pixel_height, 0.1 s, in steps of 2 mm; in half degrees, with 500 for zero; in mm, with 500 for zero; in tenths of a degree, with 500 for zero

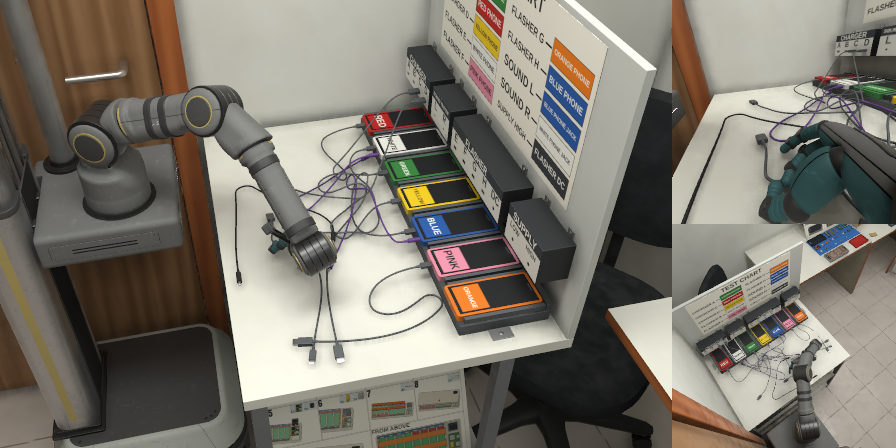R -130 947 1066, -65 67 36, 46 -4 89, 24, tips 14 19 90, 18 76 105, 4 36 94. Base. Camera 1760, -1 65 76, 100 1 0

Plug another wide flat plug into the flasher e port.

R277233414500500500499t500500500i500500500m500499500 B500500500
